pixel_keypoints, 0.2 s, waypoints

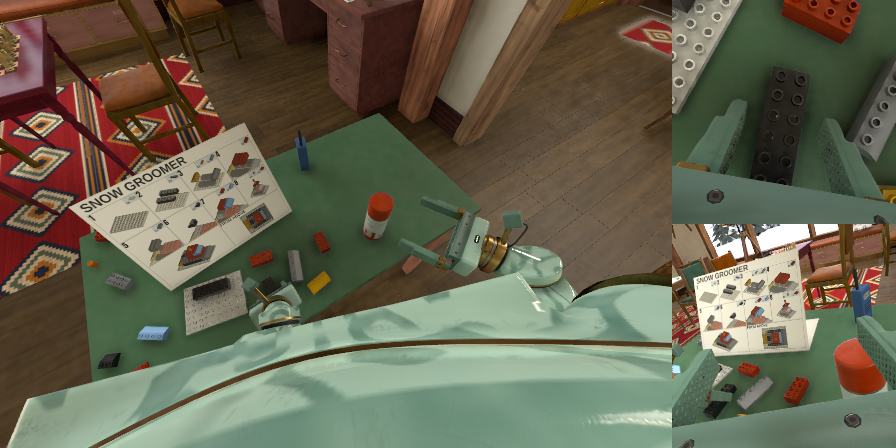R 164 -4 477, -85 -42 31, 52 -71 48, 110. L -174 188 646, -33 -3 94, 83 -49 27, 58. Base. Camera 686, 0 -48 -88

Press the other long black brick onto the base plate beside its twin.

R640536500 L441626510449589508424613509 B500500500
